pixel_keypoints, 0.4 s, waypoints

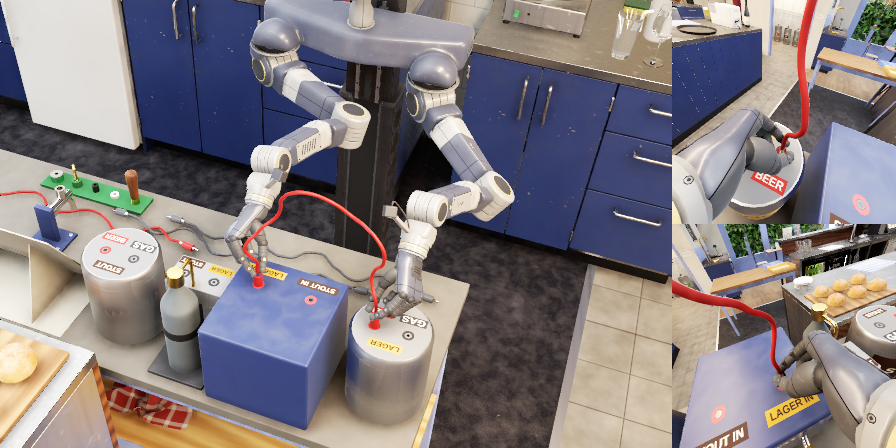R -167 94 1716, 32 95 4, -87 31 -38, 0, tips 17 37 124, 16 56 126, 6 45 63, -10 43 56, -22 42 51. L 75 175 1647, -68 67 29, -34 -64 69, 0, tips 15 -36 124, 16 -59 125, 6 -43 68, -10 -41 61, -22 -40 55. Base. Camera 1488, 3 -74 -67

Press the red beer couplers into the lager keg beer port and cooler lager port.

R398467506427541511404554503t498475500i499526499m500499507r500498510l500498505 L589560501542604509553632495t500524500i499478501m500500506r500500504l501501505 B500500500
